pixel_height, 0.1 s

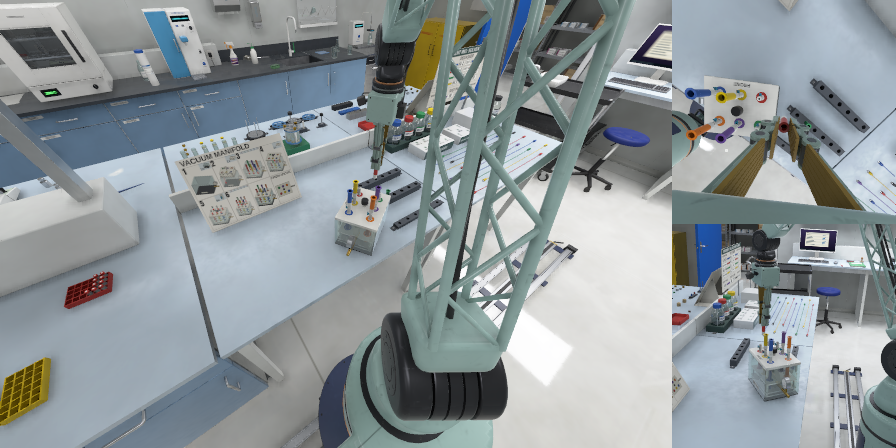R 150 454 719, 2 100 2, 40 -2 92, 18. Base. Head -33 48. Camera 727, 0 74 67, 100 0 0

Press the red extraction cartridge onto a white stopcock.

R367160292498500502482
